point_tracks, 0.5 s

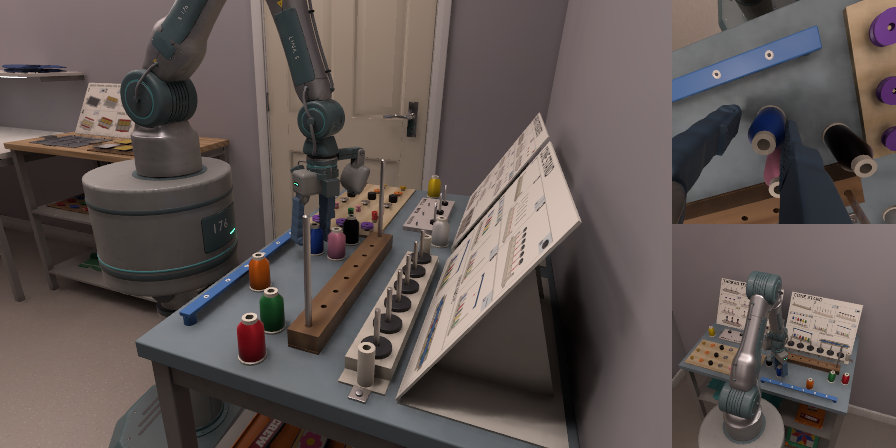R -30 24 912, -1 93 37, 84 -19 50, 50. Base. Camera 395, 1 -93 -37
0: (321.1, 180.9, 0.867)
1: (307.4, 237.2, 0.894)
2: (335.0, 230.6, 0.929)
base: (0.000, 0.000, 0.000)

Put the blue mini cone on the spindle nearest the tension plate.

0: (320.9, 182.8, 0.869)
1: (312.3, 237.7, 0.902)
2: (330.1, 233.4, 0.925)
